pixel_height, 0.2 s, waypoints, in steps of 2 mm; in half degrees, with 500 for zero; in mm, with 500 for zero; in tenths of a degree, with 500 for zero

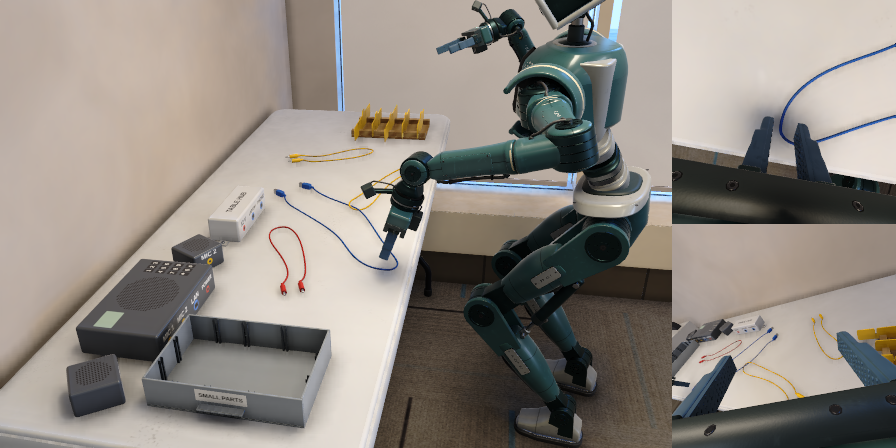R 307 463 1974, -93 29 -22, -15 24 96, 110. L 81 733 1274, -31 95 7, 23 0 97, 24. Base. Camera 1525, -2 46 89, 100 4 0

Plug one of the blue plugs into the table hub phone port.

R446049531 L385231419500500500500
